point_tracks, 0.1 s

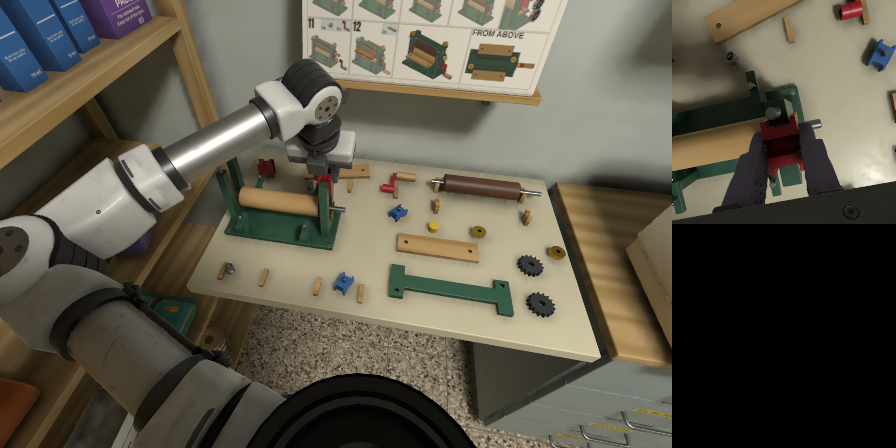R -19 -96 649, 6 35 93, 98 14 -12, 25. Base. Head 10 50. Camera 604, 0 -65 -76
0: (318.7, 137.8, 0.537)
1: (314.1, 172.6, 0.652)
2: (336.7, 175.4, 0.646)
base: (0.000, 0.000, 0.000)
head: (0.183, 0.868)

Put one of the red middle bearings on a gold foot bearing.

0: (319.4, 155.9, 0.564)
1: (320.9, 187.1, 0.677)
2: (330.6, 188.3, 0.674)
head: (0.181, 0.868)
